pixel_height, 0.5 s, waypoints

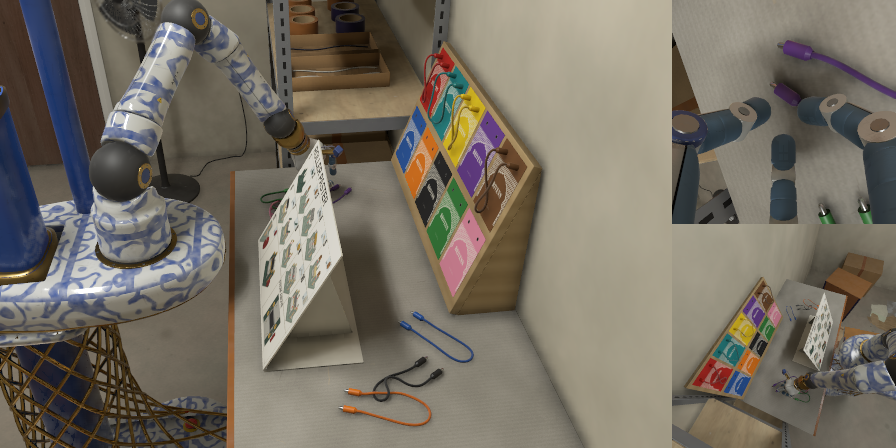R -28 914 1526, 43 82 37, -63 57 -53, 22, tips 0 -19 147, 17 10 147, -17 9 146. Base. Camera 963, 0 57 82, 100 1 0

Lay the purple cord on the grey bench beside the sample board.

R333185015510485488501i500500500m499500500
